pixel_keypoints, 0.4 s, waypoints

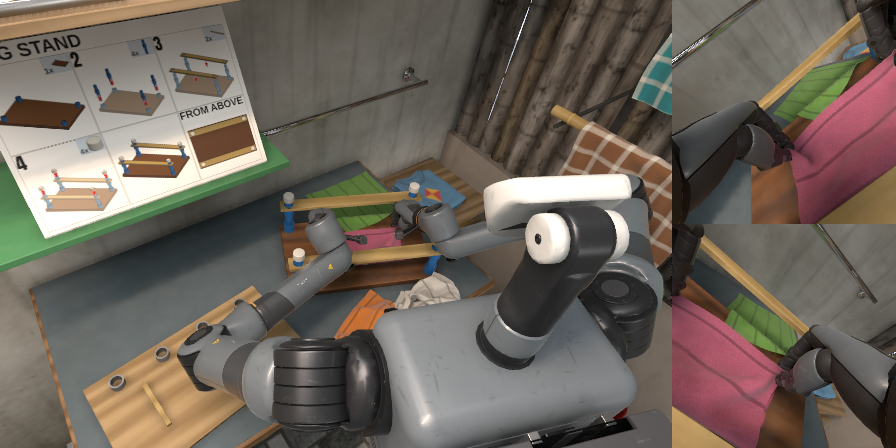R 170 13 1224, -13 53 84, -26 -83 49, 0, tips 16 42 123, 24 50 125, 6 49 126, -13 47 121. L -29 35 1187, -8 54 84, 7 84 -54, 0, tips 15 -42 124, 24 -52 125, 6 -47 124, -13 -47 121. Base. Camera 1730, 7 -70 -71

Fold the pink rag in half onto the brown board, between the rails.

R570469509560510508558501508t506529485i498480490m500489494r500500500 L490481509487526507487512510t506470485i498521490m500507496r500500500
